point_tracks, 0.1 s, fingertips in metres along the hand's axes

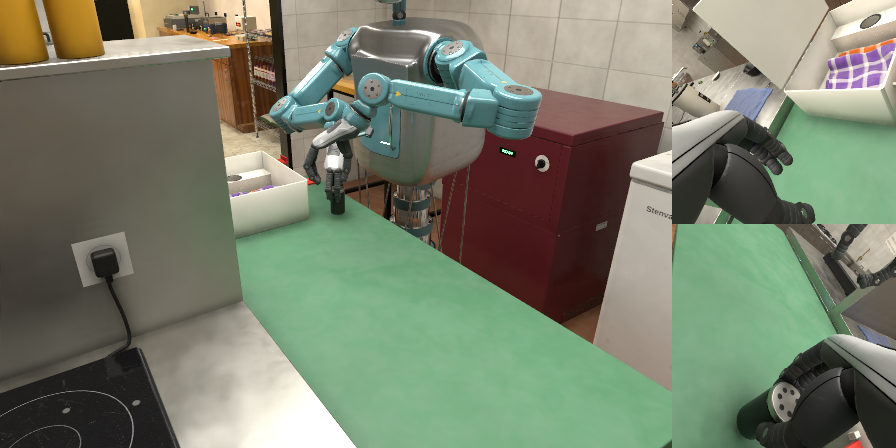R 4 -82 1403, 3 90 44, -24 43 -87, 33, tips 15 22 124, 22 70 125, 4 69 125. L -12 -109 1184, 3 90 43, 100 -4 0, 45, tips 15 -17 125, 21 -77 126, 4 -76 125. Base. Camera 601, -3 -90 -44
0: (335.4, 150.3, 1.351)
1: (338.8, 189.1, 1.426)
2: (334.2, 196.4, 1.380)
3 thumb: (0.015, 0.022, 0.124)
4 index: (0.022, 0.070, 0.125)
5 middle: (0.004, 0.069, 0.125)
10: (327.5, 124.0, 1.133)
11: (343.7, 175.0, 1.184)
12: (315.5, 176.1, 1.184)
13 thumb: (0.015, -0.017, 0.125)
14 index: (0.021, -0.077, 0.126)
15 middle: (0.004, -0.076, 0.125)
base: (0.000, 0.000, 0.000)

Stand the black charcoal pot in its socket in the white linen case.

0: (334.2, 137.7, 1.336)
1: (337.4, 178.6, 1.405)
2: (333.9, 183.6, 1.371)
3 thumb: (0.016, 0.035, 0.121)
4 index: (0.021, 0.061, 0.123)
5 middle: (0.004, 0.064, 0.123)
10: (326.5, 124.0, 1.133)
11: (342.8, 175.0, 1.185)
12: (314.5, 176.0, 1.185)
13 thumb: (0.016, -0.017, 0.125)
15 middle: (0.004, -0.077, 0.125)
